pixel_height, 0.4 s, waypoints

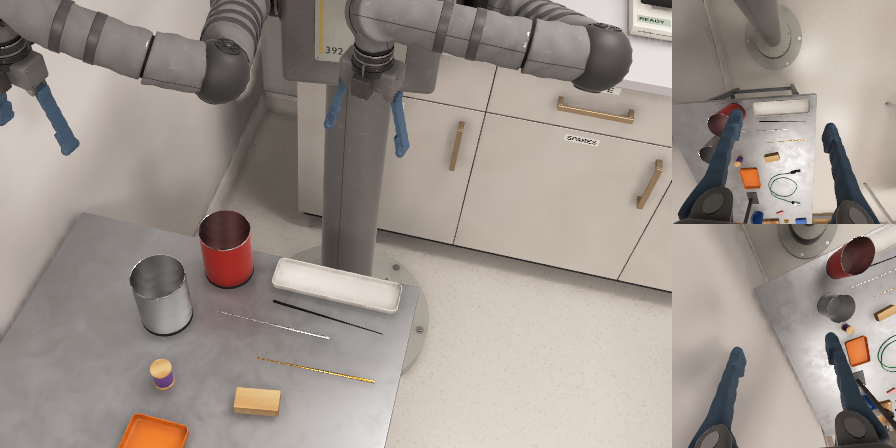R -466 877 911, 0 100 0, 88 0 -47, 124. L 83 913 960, 0 100 0, 88 0 -47, 124. Camera 1267, 3 77 64, 100 -3 0

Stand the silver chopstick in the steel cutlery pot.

L352162319500479500450
